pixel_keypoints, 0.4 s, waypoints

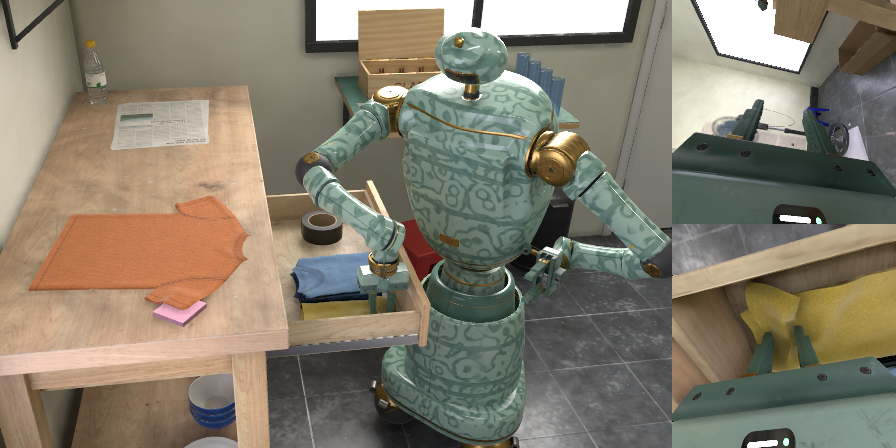R 106 206 1654, -1 87 50, -99 7 -15, 29. L 465 154 1704, -65 37 -66, 0 87 49, 55. Base. Camera 1737, 1 -87 -49

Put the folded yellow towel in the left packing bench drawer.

R547565501558628501532631500 L712563500688613500692574500 B500500501
